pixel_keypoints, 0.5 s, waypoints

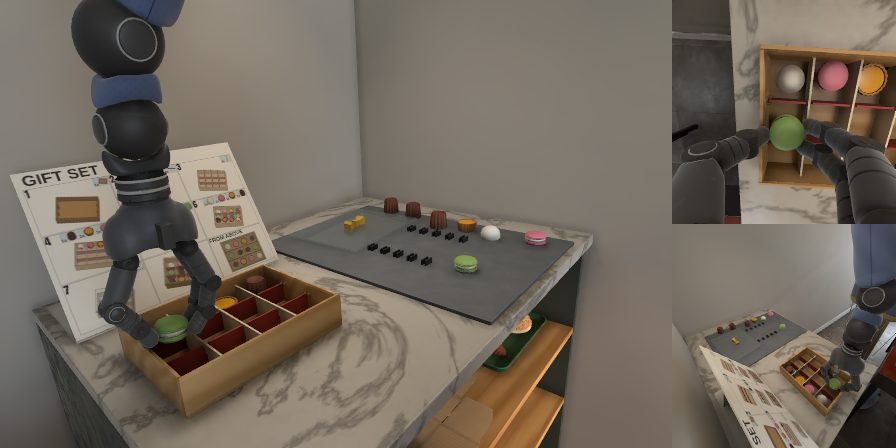R -226 137 566, 5 95 30, 70 -25 67, 37, tips 0 -29 175, 15 33 179, -15 28 178. Base. Camera 1225, -6 -95 -30

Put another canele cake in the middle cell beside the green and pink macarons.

R321493495299642469371598522t500476501i500518499m500522500 B500500500
